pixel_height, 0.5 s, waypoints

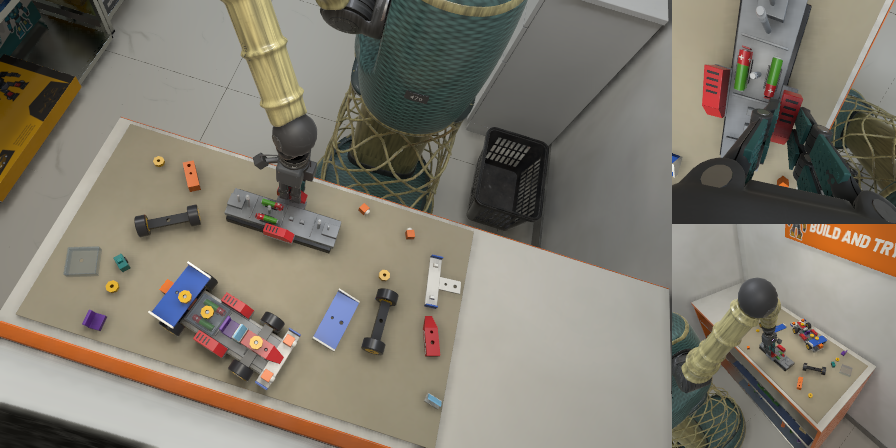R 2 981 523, 0 100 0, 28 0 96, 21. Base. Camera 1083, 10 91 41, 99 -11 0

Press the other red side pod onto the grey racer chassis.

R291189098500501500479 B500500500
